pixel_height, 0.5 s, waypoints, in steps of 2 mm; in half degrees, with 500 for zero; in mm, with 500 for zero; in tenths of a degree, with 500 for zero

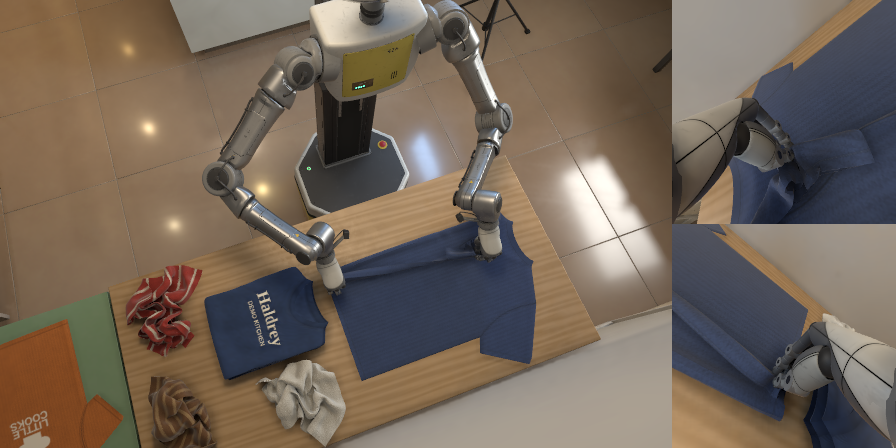R 5 1627 358, 0 100 0, 33 0 -94, 0, tips 17 40 135, 26 55 135, 8 55 136, -11 51 132. L 492 1619 458, 0 100 1, -33 -1 94, 0, tips 17 -44 134, 24 -58 136, 4 -51 135, -11 -50 131. Base. Camera 2459, 0 94 33, 100 0 0

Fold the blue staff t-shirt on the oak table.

R335283414500500500501t505537482i494482491m498487493r500501500 L478254416499500500500t504466483i497520491m501509494r500499500 B500500500
